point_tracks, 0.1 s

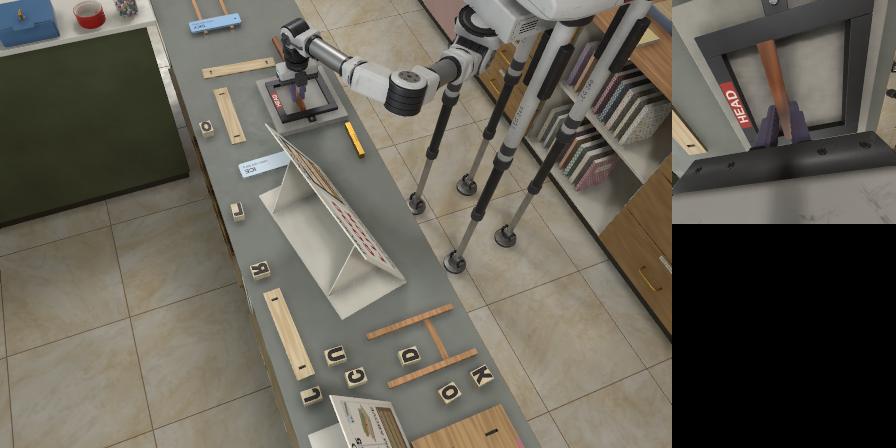R -114 -383 1615, -4 53 85, 93 -30 23, 16. Base. Camera 1212, 4 -53 -84
0: (295.9, 63.4, 1.513)
1: (291.0, 96.1, 1.611)
2: (302.5, 93.2, 1.619)
base: (0.000, 0.000, 0.000)

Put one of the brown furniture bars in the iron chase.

0: (296.3, 64.9, 1.517)
1: (292.3, 97.2, 1.615)
2: (301.8, 94.7, 1.622)
